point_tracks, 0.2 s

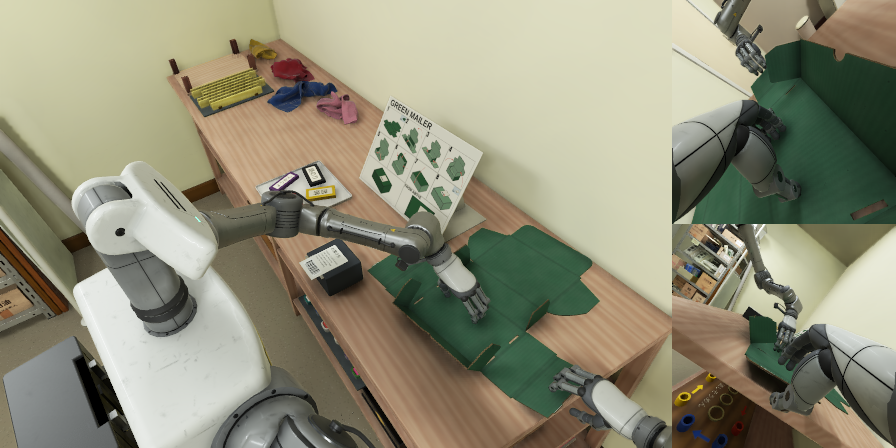R 475 362 973, -22 27 94, -51 -85 12, 45, tips 14 20 134, 25 81 135, 6 81 135, -11 82 131. L 315 206 1196, 28 63 72, -62 -46 64, 80, tips 11 -4 133, 25 -103 134, 7 -96 135, -11 -97 131. Base. Camera 1016, -13 -73 -68
0: (610.1, 404.2, 0.860)
1: (574.4, 412.9, 0.969)
2: (556.5, 384.7, 0.976)
3: (0.014, 0.020, 0.134)
4: (0.025, 0.081, 0.135)
5: (0.006, 0.081, 0.135)
6: (-0.011, 0.082, 0.131)
10: (454.9, 278.2, 1.110)
11: (444.3, 293.3, 1.228)
12: (475.2, 315.8, 1.165)
13: (0.011, -0.004, 0.133)
14: (0.025, -0.103, 0.134)
15: (0.007, -0.096, 0.135)
16: (-0.011, -0.097, 0.131)
base: (0.000, 0.000, 0.000)

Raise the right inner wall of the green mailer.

0: (611.8, 401.3, 0.860)
1: (575.9, 410.5, 0.969)
2: (557.9, 382.2, 0.977)
3: (0.014, 0.021, 0.134)
4: (0.024, 0.081, 0.135)
5: (0.006, 0.082, 0.135)
10: (454.7, 283.2, 1.122)
11: (444.9, 298.3, 1.237)
12: (470.9, 317.8, 1.185)
13: (0.011, -0.007, 0.134)
14: (0.024, -0.096, 0.135)
16: (-0.011, -0.096, 0.131)
base: (0.000, 0.000, 0.001)
